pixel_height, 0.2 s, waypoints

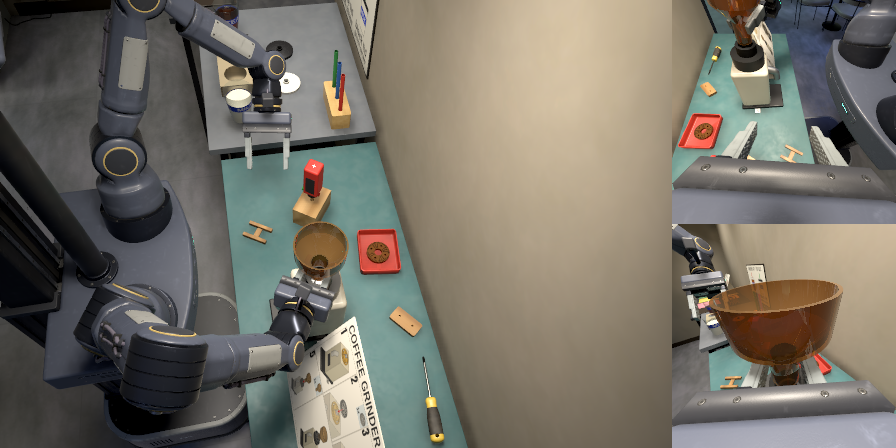R 18 986 494, 31 26 92, 95 1 -32, 40. L -109 987 757, 2 66 -75, -100 1 -2, 74. Base. Camera 1281, 5 85 52, 100 -5 0

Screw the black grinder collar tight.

R318264296500500500497 L268160295493458498500 B500500500
